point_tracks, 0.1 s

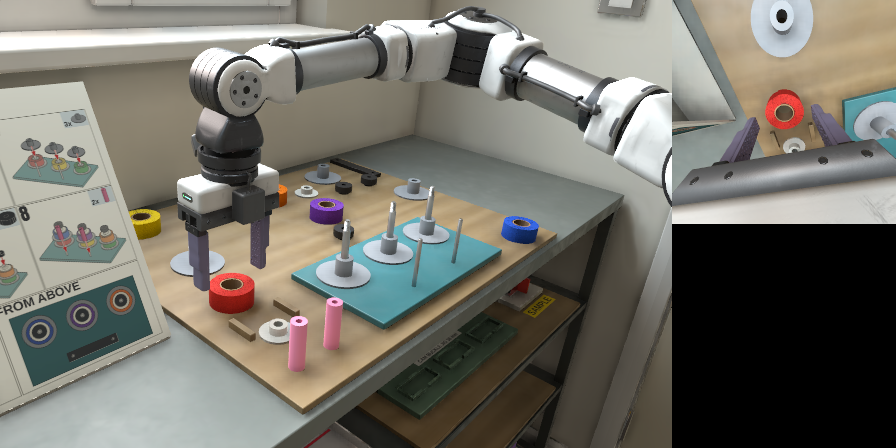R -128 53 698, -7 91 42, 69 -26 67, 74. Base. Camera 404, 7 -91 -41
0: (228.9, 174.1, 0.648)
1: (197.3, 279.3, 0.666)
2: (259.9, 255.4, 0.730)
base: (0.000, 0.000, 0.000)

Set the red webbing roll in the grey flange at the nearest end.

0: (229.5, 176.2, 0.649)
1: (197.5, 281.0, 0.667)
2: (260.0, 257.2, 0.731)
